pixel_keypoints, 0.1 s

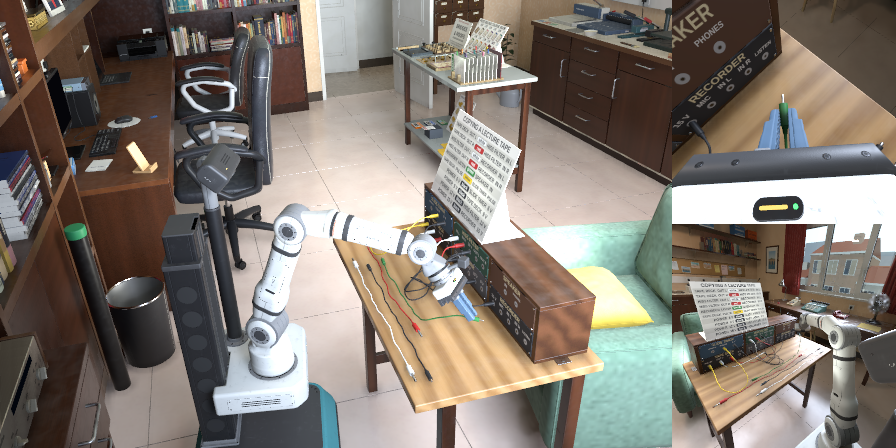R 366 246 1630, 60 80 7, -48 43 -77, 10. Camera 1862, -7 -88 -47

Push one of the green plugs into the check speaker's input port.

R609577499636623504635629508
